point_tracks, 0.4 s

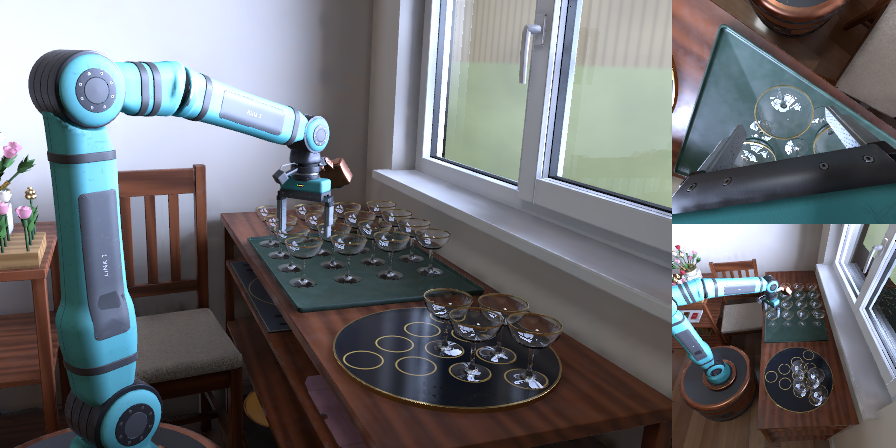R -74 10 1521, -3 97 25, -90 -14 42, 110. Base. Camera 1295, 3 -97 -25
0: (304.5, 177.1, 1.492)
1: (328.0, 231.2, 1.494)
2: (279.7, 223.5, 1.549)
base: (0.000, 0.000, 0.000)

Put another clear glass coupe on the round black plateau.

0: (304.0, 191.2, 1.499)
1: (327.4, 245.0, 1.501)
2: (279.4, 236.8, 1.556)
